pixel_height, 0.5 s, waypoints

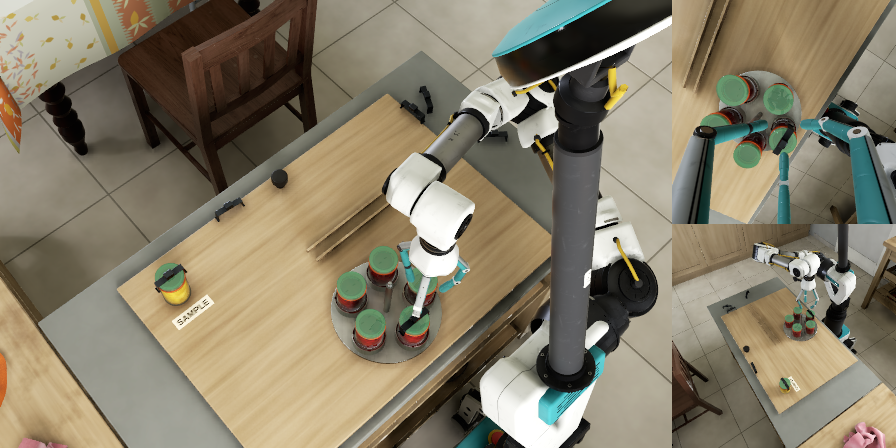R 161 1300 570, -1 100 0, 65 0 -76, 57, tips 0 -35 199, 30 17 199, -30 18 199. Base. Camera 1461, 0 88 48, 100 0 0

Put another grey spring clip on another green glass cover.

R461204142500532499499t500500500i500500500m500500500 B500500500
